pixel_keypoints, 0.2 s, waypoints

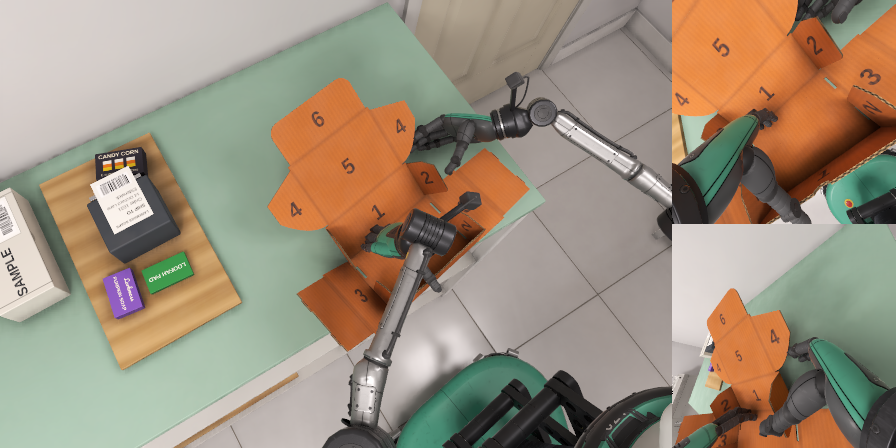R 178 -134 1002, -71 70 -4, -56 -53 64, 96, tips 15 -15 121, 21 105 124, 3 110 123, -13 109 120, -28 107 100. L 136 76 959, 24 65 72, 55 52 -66, 96, tips 15 32 111, 22 -124 112, 4 -124 113, -13 -126 109, -29 -120 89. Base. Camera 962, 2 -35 -94

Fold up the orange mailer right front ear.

R623348494602436496562395492t500500500i501506497m500500500r500500500l500499500 L556501520587590516549538517t499482509i500500500m500489496r500500500l500499499 B500500500
